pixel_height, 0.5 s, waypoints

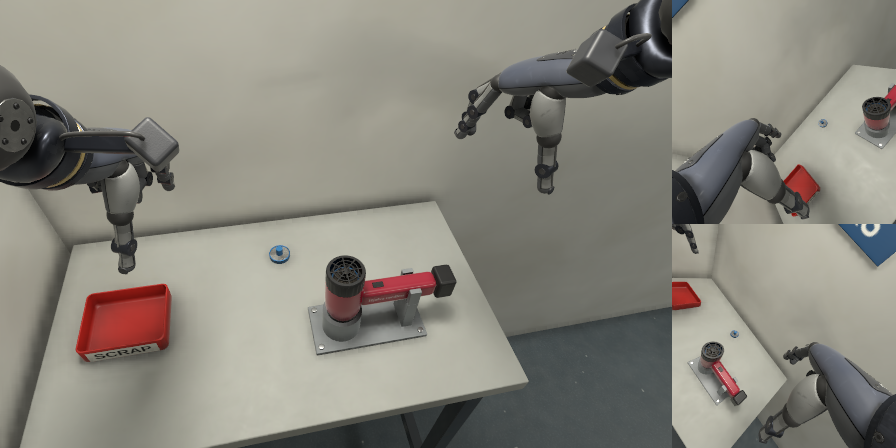R 202 296 393, 0 100 0, -55 0 84, 96, tips 15 -12 123, 23 106 124, 6 106 125, -10 40 66, -21 39 60. L -189 341 320, 0 100 0, -9 0 -100, 72, tips 15 12 123, 15 -105 124, 6 -43 74, -10 -40 66, -21 -39 60. Base. Camera 658, 3 73 68, 100 -4 0

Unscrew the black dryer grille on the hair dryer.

R446168332499566499500t500500500i500500500m500500500r500500500l500500501 L148217317500500500501t500500500i500500500m500500500r500500499l501500500 B499500500
